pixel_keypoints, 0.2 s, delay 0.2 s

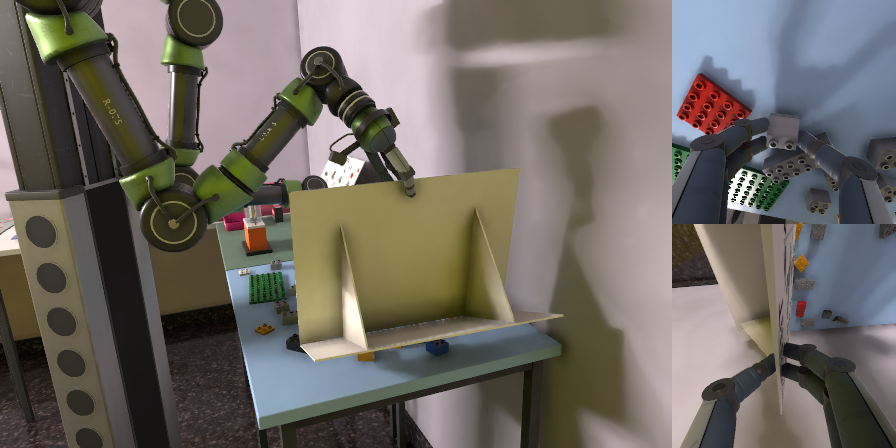R 121 -62 804, 52 77 37, -31 -23 92, 0, tips 0 -11 144, 12 6 146, -12 3 144. L -46 148 1255, -7 97 22, 47 22 -85, 25, tips 0 20 144, 12 -23 146, -12 -23 147. Base. Camera 492, -6 -96 -26

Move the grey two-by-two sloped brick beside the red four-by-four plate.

R534357500571447500566444500t500511496i500492496m500492496 L485520501485586506479581496t500481492i500518494m500519493 B500500500
